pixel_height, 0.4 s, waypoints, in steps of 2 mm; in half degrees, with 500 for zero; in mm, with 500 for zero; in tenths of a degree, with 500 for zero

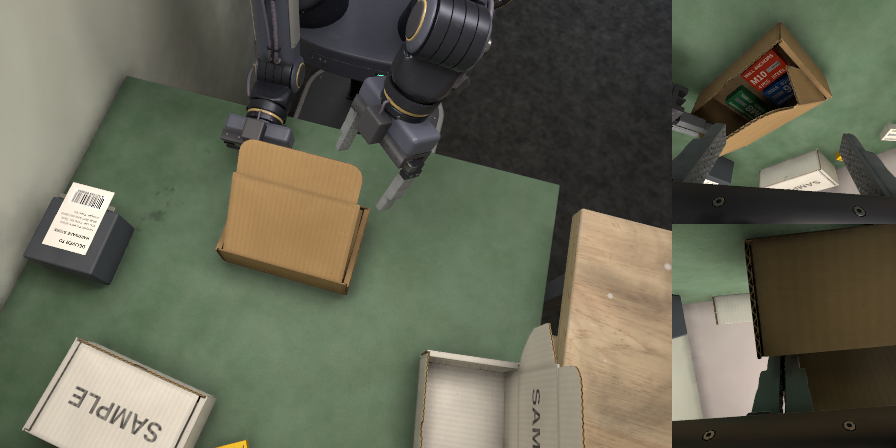R -152 739 338, -27 18 -95, 96 -1 -28, 2. L 44 605 308, -34 90 -27, 50 -8 -86, 100. Base. Camera 1629, 1 93 35, 100 -1 0

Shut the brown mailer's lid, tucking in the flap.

R241192444502499499498 L325185510512530487500 B501500500
